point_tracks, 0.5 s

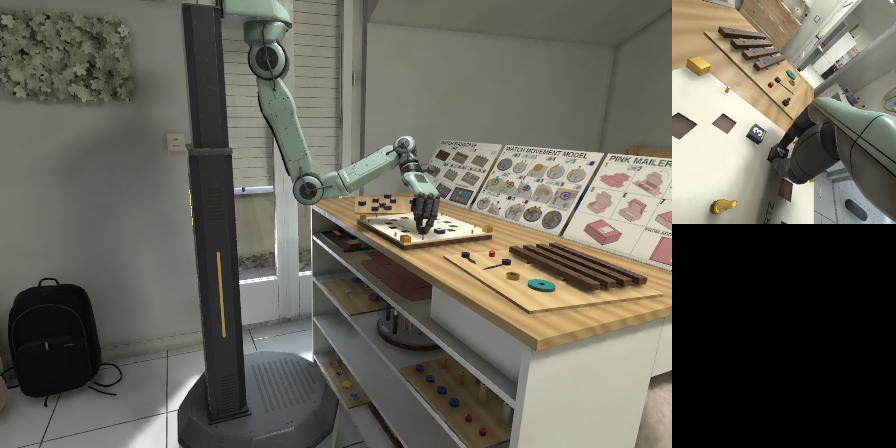R 270 3 1254, -7 99 14, 33 16 -93, 10, tips 19 36 148, 21 76 150, 8 54 76, -14 51 68. Base. Camera 371, 0 -97 -25
0: (426.5, 185.2, 1.237)
1: (419.8, 223.4, 1.268)
2: (425.0, 224.9, 1.240)
3: (0.019, 0.036, 0.148)
4: (0.021, 0.076, 0.150)
5: (0.008, 0.054, 0.076)
6: (-0.014, 0.051, 0.068)
base: (0.000, 0.000, 0.000)

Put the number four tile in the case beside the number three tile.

0: (425.7, 187.5, 1.231)
1: (420.5, 225.4, 1.266)
2: (423.9, 226.8, 1.247)
3: (0.019, 0.037, 0.148)
4: (0.021, 0.075, 0.149)
6: (-0.014, 0.052, 0.068)
